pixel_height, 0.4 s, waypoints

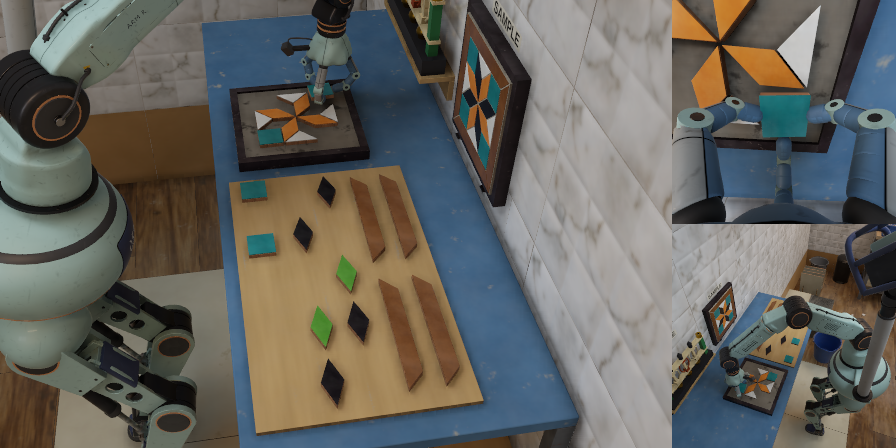R -13 968 1431, -7 100 -2, 28 3 96, 42, tips 0 -33 133, 28 19 134, -18 10 128. Base. Camera 1003, 1 69 73, 100 -1 0

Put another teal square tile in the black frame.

R325098024500507500485t500509497i492488494m500500500 B500500500
